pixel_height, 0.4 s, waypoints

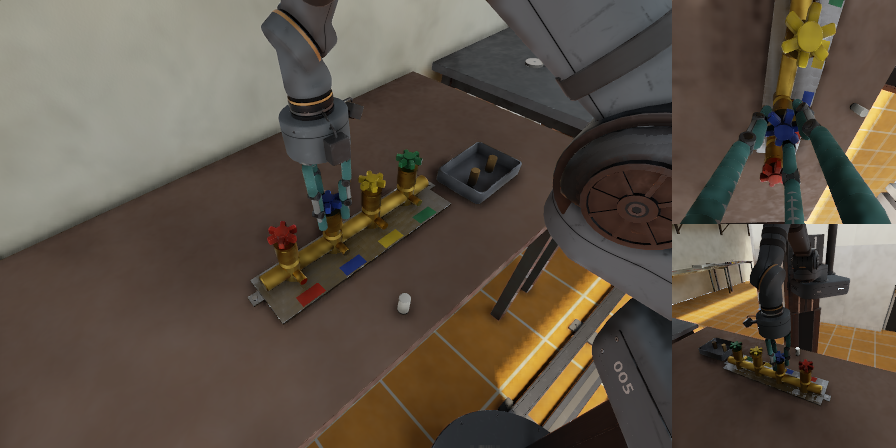R -36 451 441, 6 100 -7, 100 -6 4, 39. Base. Camera 552, -4 74 67, 100 6 0

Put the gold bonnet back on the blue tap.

R330214097508500506491 B500500500
